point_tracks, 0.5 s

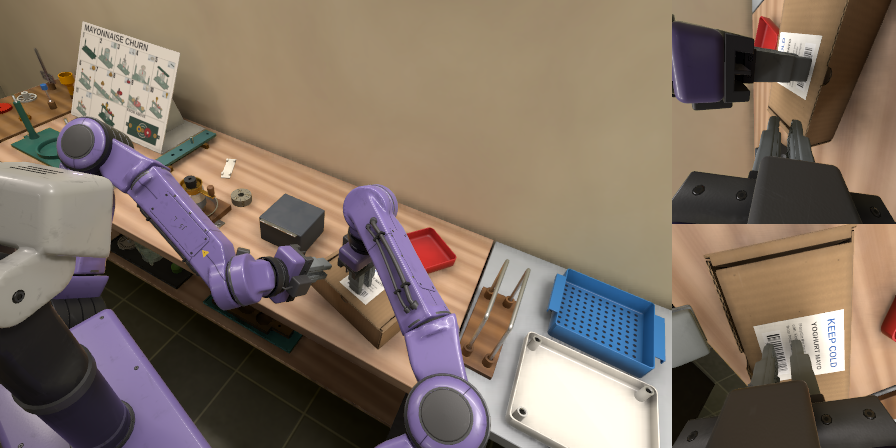R 51 121 818, -4 71 71, 74 -46 50, 18. L -30 89 792, 60 -1 80, -42 84 33, 12. Base. Camera 721, 6 -72 -69
0: (364.9, 242.6, 0.733)
1: (353.1, 286.7, 0.808)
2: (366.1, 277.0, 0.827)
10: (276.3, 274.4, 0.696)
11: (316.6, 274.0, 0.797)
12: (323.2, 261.0, 0.787)
base: (0.000, 0.000, 0.000)

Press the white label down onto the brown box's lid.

0: (365.4, 237.3, 0.723)
1: (353.3, 282.6, 0.798)
2: (366.5, 272.8, 0.817)
10: (276.3, 274.5, 0.697)
11: (316.5, 274.1, 0.797)
12: (323.1, 261.1, 0.787)
